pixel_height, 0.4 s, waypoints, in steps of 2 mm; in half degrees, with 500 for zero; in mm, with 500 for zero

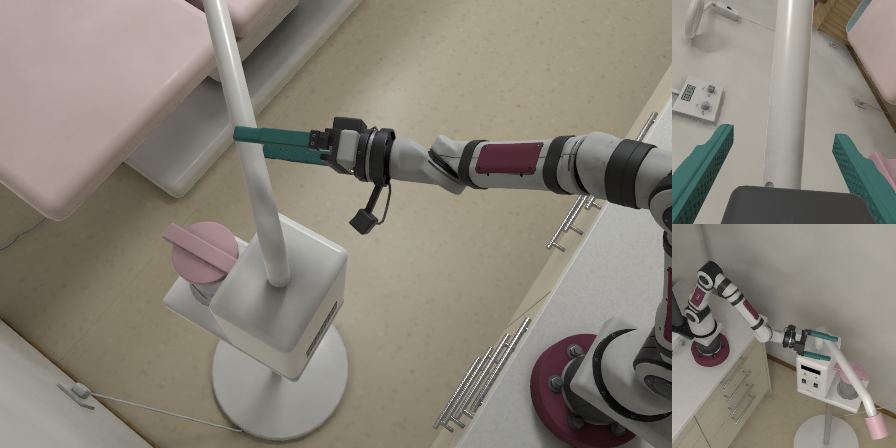R -84 689 396, -94 23 24, 29 92 25, 80. Camera 1849, 2 92 38, 100 -2 0

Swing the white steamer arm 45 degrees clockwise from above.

R319149589500500500500
